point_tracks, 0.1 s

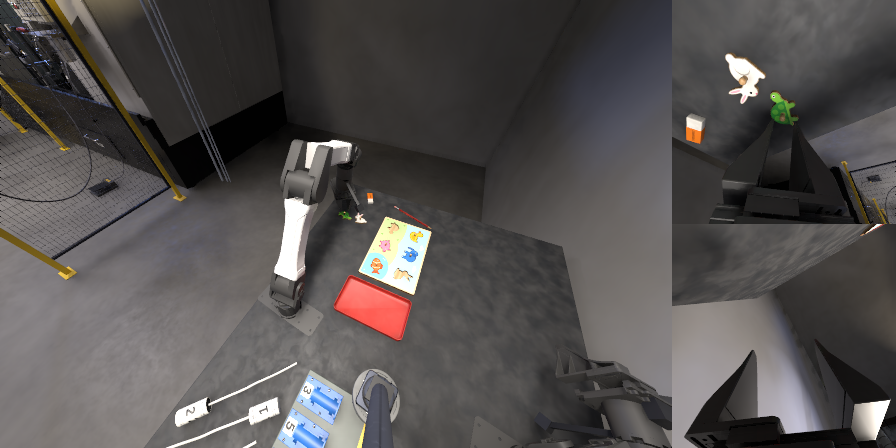R 501 282 463, 41 -57 71, -86 -50 9, 75. L 34 -58 878, -5 54 84, -97 19 -17, 26. Camera 1495, 0 -68 -73
0: (603.2, 430.8, 0.377)
1: (599.4, 372.3, 0.459)
2: (555.5, 346.7, 0.467)
10: (346.3, 187.6, 0.778)
11: (337.9, 209.2, 0.874)
12: (349.3, 207.1, 0.882)

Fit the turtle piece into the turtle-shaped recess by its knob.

10: (346.1, 189.8, 0.791)
11: (337.8, 211.0, 0.887)
12: (349.0, 208.9, 0.895)
